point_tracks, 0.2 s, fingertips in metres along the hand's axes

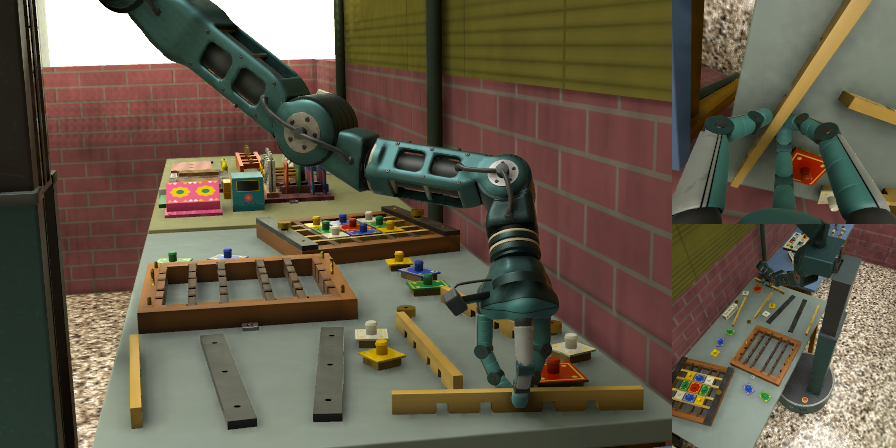R 215 195 1149, 3 98 19, 0 -19 98, 11, tips 0 -25 153, 7 4 154, -7 4 154. Base. Camera 438, -3 -98 -19
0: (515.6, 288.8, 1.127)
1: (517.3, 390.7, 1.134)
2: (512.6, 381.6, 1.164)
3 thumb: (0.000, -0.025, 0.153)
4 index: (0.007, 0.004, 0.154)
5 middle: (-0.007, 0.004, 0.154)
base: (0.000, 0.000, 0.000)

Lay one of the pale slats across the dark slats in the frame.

0: (515.5, 288.9, 1.127)
1: (516.8, 390.0, 1.137)
2: (512.9, 382.5, 1.162)
3 thumb: (0.000, -0.006, 0.145)
4 index: (-0.014, -0.008, 0.138)
5 middle: (0.015, -0.009, 0.137)
